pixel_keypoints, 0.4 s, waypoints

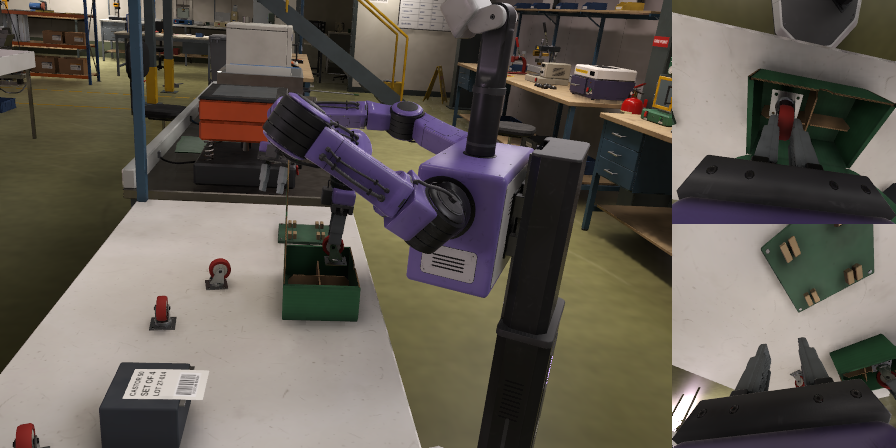R -178 -99 1676, -17 99 0, 95 16 -26, 40. L -3 30 1404, -17 93 32, 7 34 -94, 18. Base. Camera 626, 7 -94 -33

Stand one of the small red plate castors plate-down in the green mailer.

R442381500 L505484515496558521495553508 B500500500
